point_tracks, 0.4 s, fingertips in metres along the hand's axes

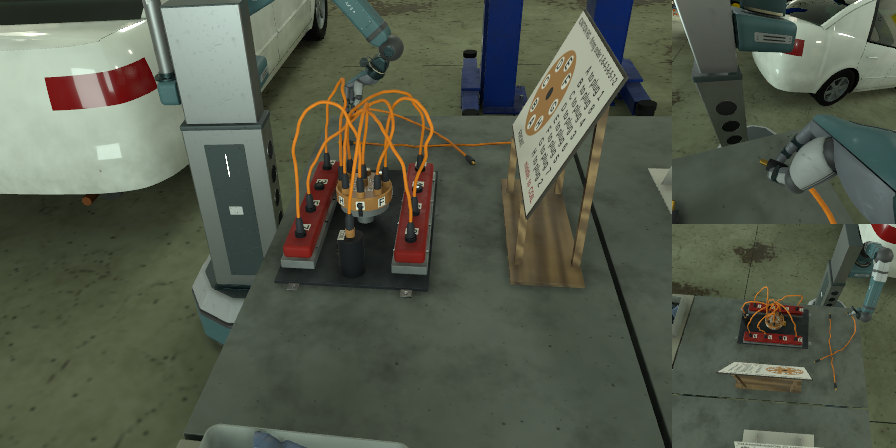R 45 -363 1932, -22 96 16, -57 -26 78, 2, tips 17 35 124, 16 59 125, 7 45 63. Base. Camera 1660, -7 -83 -55
0: (357.4, 72.4, 1.912)
1: (351.0, 110.3, 1.923)
2: (347.0, 109.5, 1.940)
3 thumb: (0.017, 0.035, 0.124)
4 index: (0.016, 0.059, 0.125)
5 middle: (0.007, 0.045, 0.063)
base: (0.000, 0.000, 0.000)

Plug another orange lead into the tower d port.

0: (355.9, 84.7, 1.913)
1: (348.9, 122.5, 1.936)
2: (344.8, 121.1, 1.950)
3 thumb: (0.020, 0.067, 0.109)
4 index: (0.022, 0.028, 0.109)
